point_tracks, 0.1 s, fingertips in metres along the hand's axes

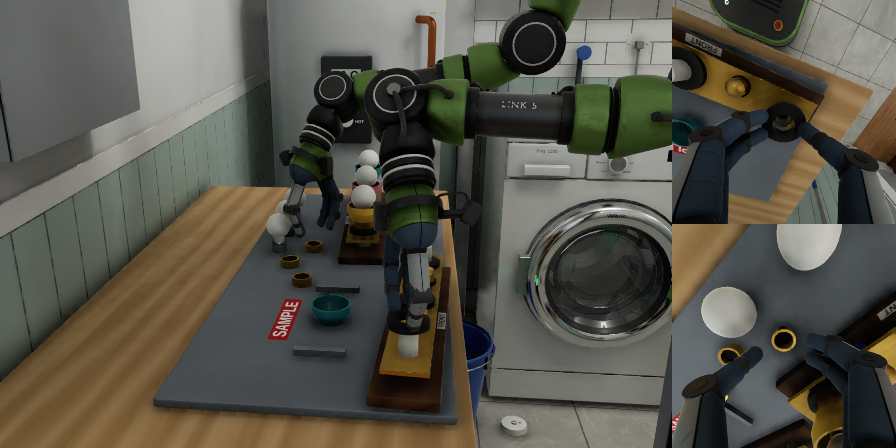R -42 1 1238, 2 94 33, 68 -25 69, 46, tips 0 -32 145, 12 31 146, -12 31 146. L 86 100 794, 1 95 32, 14 32 -94, 32, tips 0 24 145, 12 -25 146, -12 -25 146. Base. Camera 470, -1 -94 -33
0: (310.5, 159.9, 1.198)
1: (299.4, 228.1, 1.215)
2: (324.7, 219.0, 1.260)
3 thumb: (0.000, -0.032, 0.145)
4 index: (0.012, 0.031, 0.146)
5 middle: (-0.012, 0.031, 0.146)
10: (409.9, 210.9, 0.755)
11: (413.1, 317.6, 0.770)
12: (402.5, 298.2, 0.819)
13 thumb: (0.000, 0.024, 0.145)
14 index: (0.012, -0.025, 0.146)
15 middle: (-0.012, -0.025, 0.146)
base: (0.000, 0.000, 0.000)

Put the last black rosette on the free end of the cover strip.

0: (310.4, 160.0, 1.198)
1: (299.3, 228.2, 1.215)
2: (324.7, 219.0, 1.261)
10: (409.2, 219.7, 0.759)
11: (411.0, 322.8, 0.780)
12: (403.4, 308.6, 0.815)
13 thumb: (0.000, 0.016, 0.142)
14 index: (0.012, -0.019, 0.145)
15 middle: (-0.012, -0.019, 0.145)
